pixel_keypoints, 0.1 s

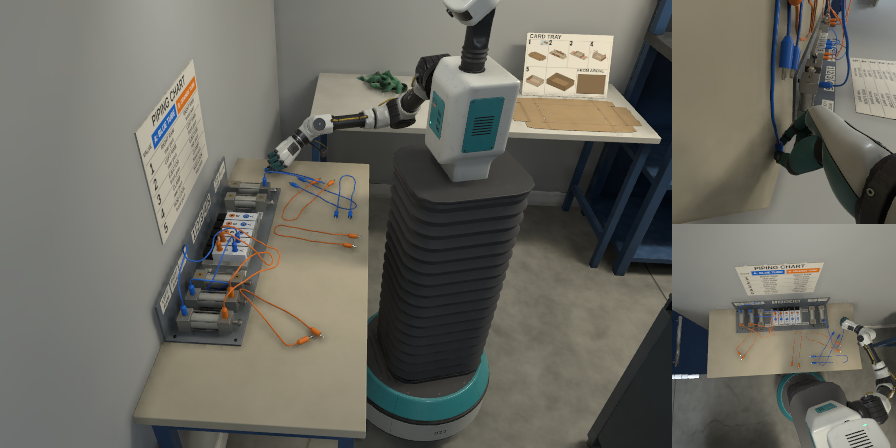R -242 -200 1865, -80 40 44, -13 61 -78, 0, tips 14 35 124, 16 58 125, 6 43 67, -10 41 59, -21 40 54. Base. Camera 1864, 2 -79 -61

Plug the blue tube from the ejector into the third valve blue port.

R458394500t501506498i501494498m500500501r500500501l500500499 B500500500
